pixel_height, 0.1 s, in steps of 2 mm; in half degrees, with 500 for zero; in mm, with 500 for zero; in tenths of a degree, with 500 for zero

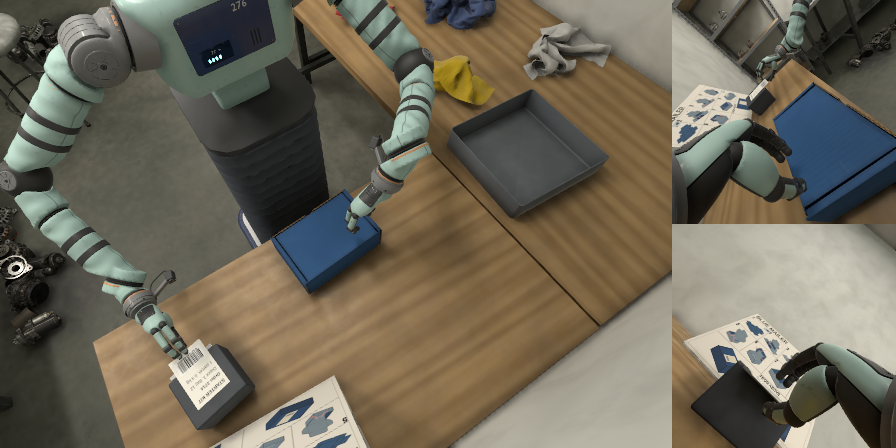R -368 786 122, 56 57 -60, 39 -82 -42, 30, tips 12 18 104, 18 61 105, 3 61 105. L 11 740 387, -3 100 2, 74 0 68, 31, tips 13 -18 105, 18 -61 105, 4 -62 105. Base. Camera 1710, -6 89 45, 100 6 0

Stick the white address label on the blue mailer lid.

R184351461500500500499t500500500i500500500m500499500 L361218485t500500500i500500499m500500500 B500500500
